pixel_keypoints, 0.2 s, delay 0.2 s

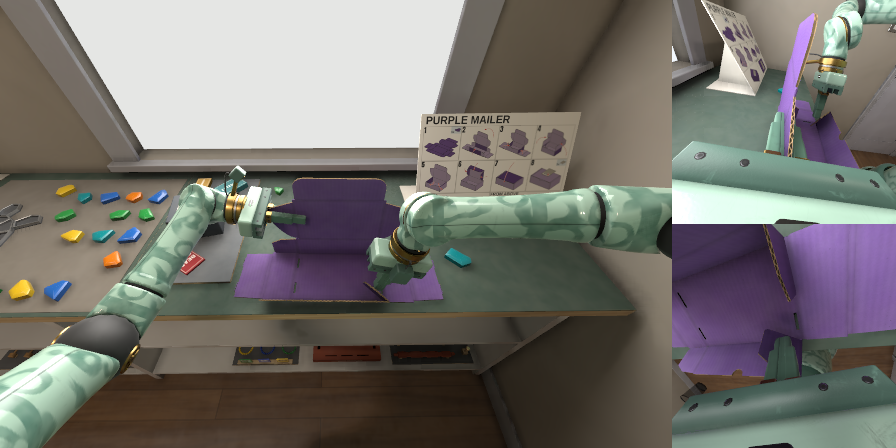R 95 130 550, -25 67 70, 97 18 18, 0. L -79 -15 564, 98 13 12, -1 75 -66, 3. Base. Head 0 46. Camera 1337, 0 -69 -72

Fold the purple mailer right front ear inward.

R557554492528600493540602495 L409478500464493505464485497 B500500500
